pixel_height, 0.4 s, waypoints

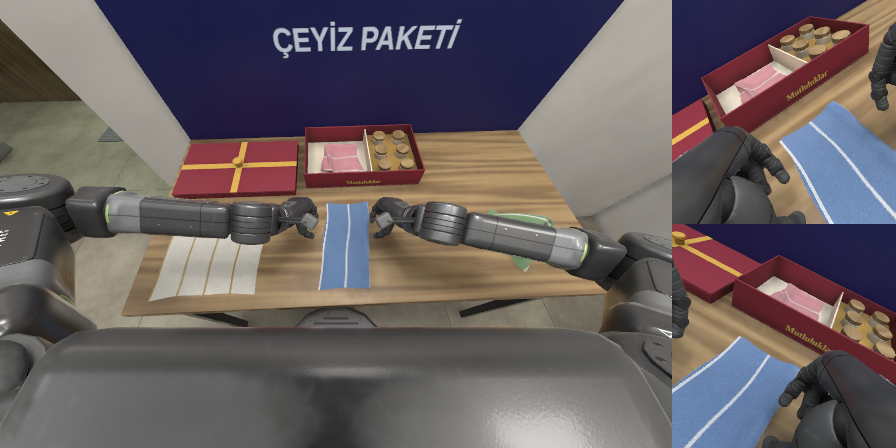R 105 533 291, -29 96 -4, -14 0 99, 19, tips 15 23 124, 15 71 125, 6 44 74, -10 40 66, -21 39 60. L -61 532 290, 29 96 -6, -19 0 -98, 18, tips 15 -24 124, 15 -70 126, 7 -43 74, -10 -40 66, -21 -39 60. Base. Head 0 60. Camera 617, 0 87 49, 100 0 0

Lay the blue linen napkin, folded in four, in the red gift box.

R362235044498512503513t500492500i500508500m500500500r500500500l500500500 L326234044497491497514t500510500i500490500m500500500l500500500 B500500500
